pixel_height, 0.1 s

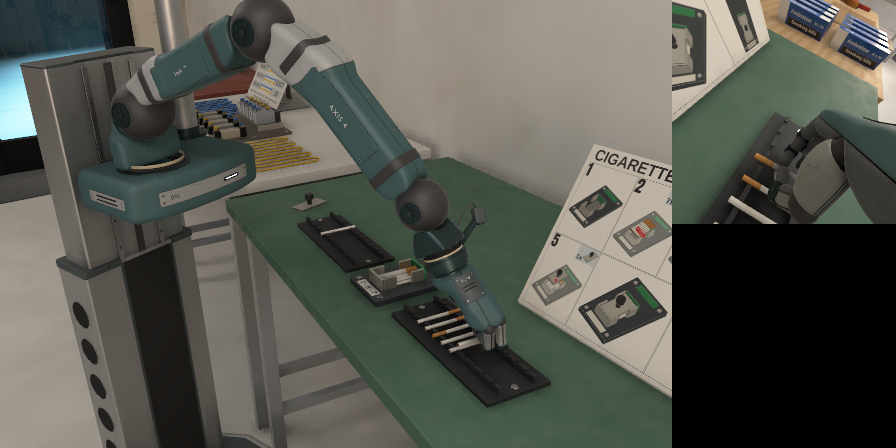R 194 554 839, 17 92 35, 38 27 -88, 0, tips 17 36 105, 19 53 108, 6 44 69. Base. Camera 590, -2 38 92, 100 6 0

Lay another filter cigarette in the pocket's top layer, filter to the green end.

R485337042500500500500t500500500i500499499m500500500 B500500500
